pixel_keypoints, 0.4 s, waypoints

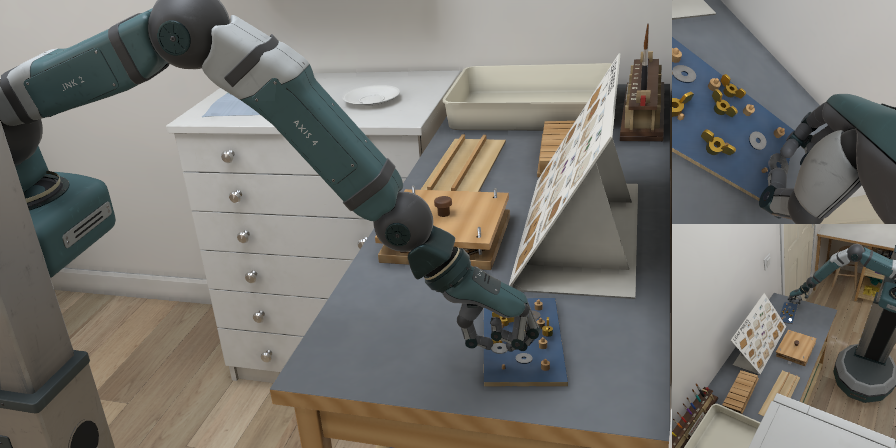R 224 175 1120, 12 89 44, 96 1 -29, 8, tips 18 30 107, 18 62 109, 6 45 64. Base. Camera 711, -12 -89 -44

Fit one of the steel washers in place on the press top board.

R640468614637574605650572611t500503498i501494497m500500500 B500500500
